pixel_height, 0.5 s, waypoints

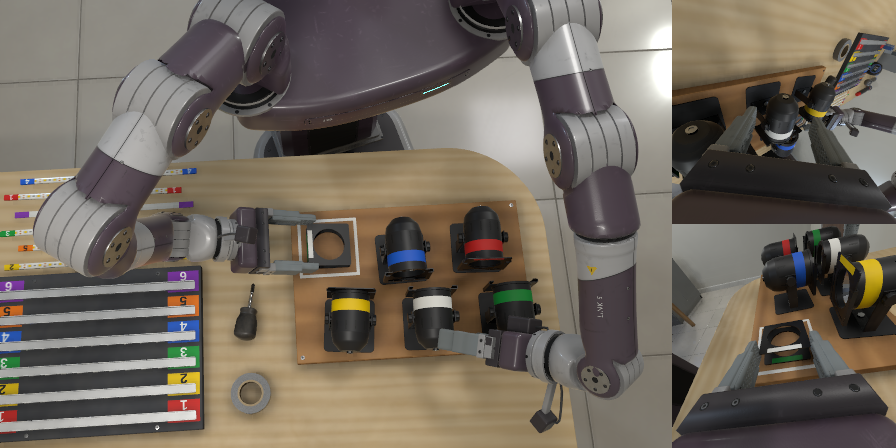R -34 1171 313, 91 40 6, 7 0 -100, 69. L 199 1097 147, -66 72 23, -74 -67 -3, 74. Base. Camera 1203, 1 96 28, 100 -1 0

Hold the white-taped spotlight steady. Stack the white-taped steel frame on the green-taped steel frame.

R306244024500500499515 L464341106500500500500 B500500500
